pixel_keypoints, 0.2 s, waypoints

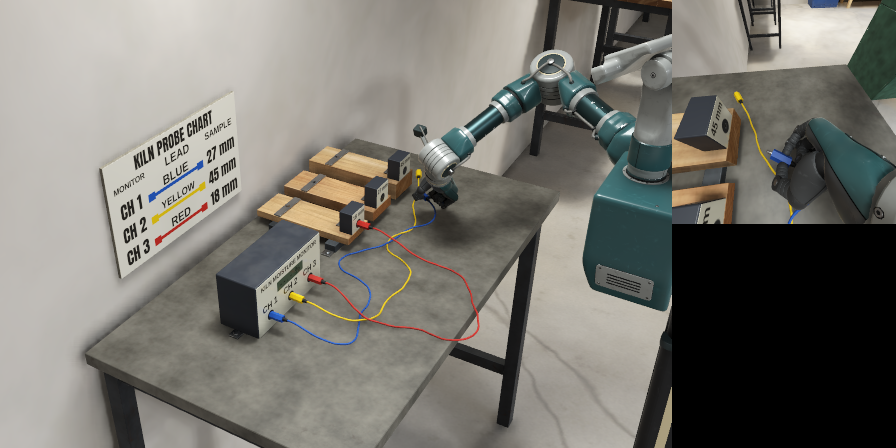R 216 -59 2073, -47 54 70, 80 -7 60, 3, tips 19 33 106, 19 58 107, 7 44 64, -10 43 57, -22 41 52. Base. Camera 1957, -1 -84 -54

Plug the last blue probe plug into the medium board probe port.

R610422493578473483582472483t500504498i500494497m500501498r500500499l500501499 B500500500
